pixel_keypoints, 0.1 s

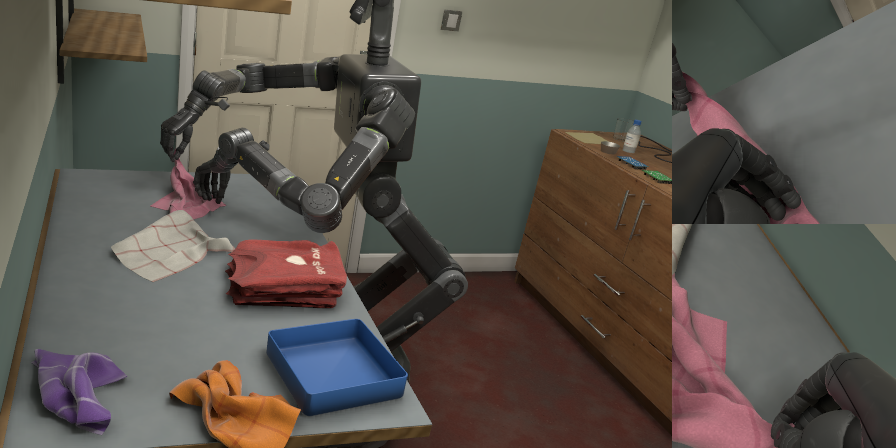R -455 -194 2034, -14 91 39, -70 19 -69, 0, tips 17 53 119, 16 62 126, 3 46 123, -13 50 122, -27 51 109. L -337 -76 1984, -14 91 40, 62 39 -68, 10, tips 14 -32 125, 21 -58 126, 4 -57 126, -13 -56 122, -28 -58 109. Base. Camera 784, 13 -91 -40

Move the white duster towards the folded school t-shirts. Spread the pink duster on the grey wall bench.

R344338500t503523484i504476490m502494497r500500500l500500500 L383398500381460502378456498t501492500i500506500m500506500r500506500l500505500 B500500500
